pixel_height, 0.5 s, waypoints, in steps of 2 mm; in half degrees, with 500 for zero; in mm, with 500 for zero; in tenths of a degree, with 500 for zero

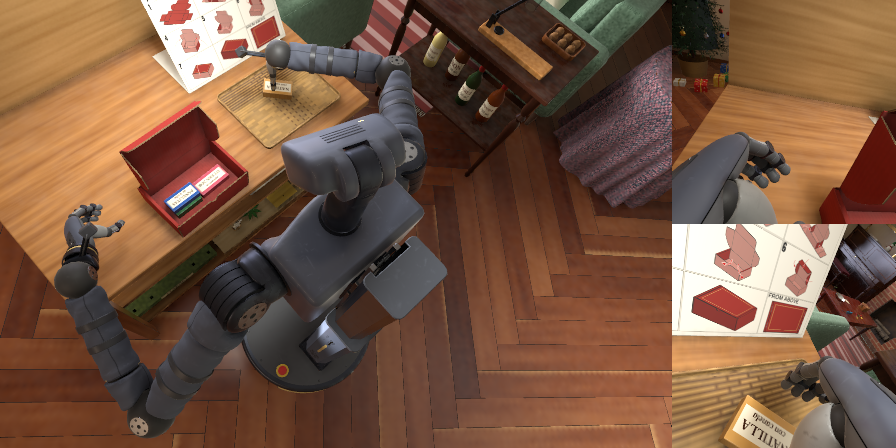R -30 1053 934, 1 100 -1, 1 1 100, 80, tips 15 -1 124, 21 94 126, 3 94 126, -12 95 122, -28 96 107. L -399 987 389, 36 67 65, 88 0 -48, 50, tips 15 -15 124, 21 -80 126, 4 -79 125, -12 -80 122, -28 -81 109. Base. Camera 1917, 15 91 38, 99 -16 0

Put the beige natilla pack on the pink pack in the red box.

R273086403501500500499t500501500i500500500m500500500r500500500l500500500 L107216465500500500501t500500500i500499500r500500500l500500500 B500500500
